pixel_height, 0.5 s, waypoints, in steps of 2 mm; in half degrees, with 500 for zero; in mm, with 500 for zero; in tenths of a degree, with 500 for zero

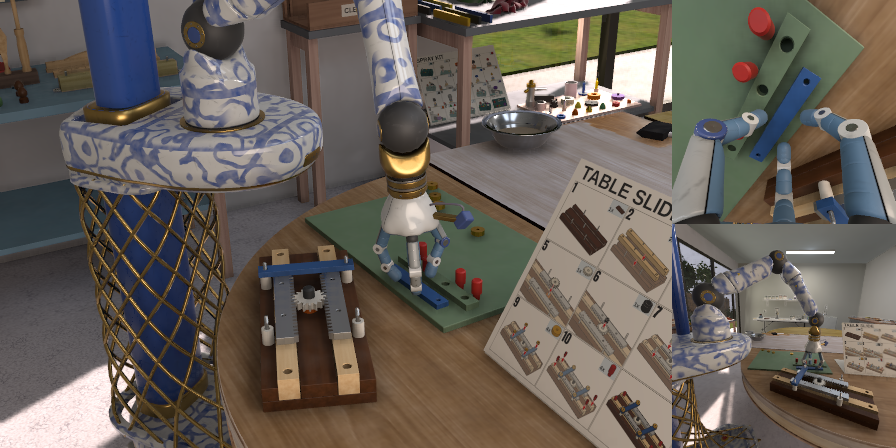R 95 628 1134, 6 100 4, -87 7 -49, 44, tips 0 -30 147, 26 15 146, -26 15 147. Base. Camera 1426, -2 42 91, 100 4 0

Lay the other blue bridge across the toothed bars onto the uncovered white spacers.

R413282393500500500501t500500500i500500500m500500500
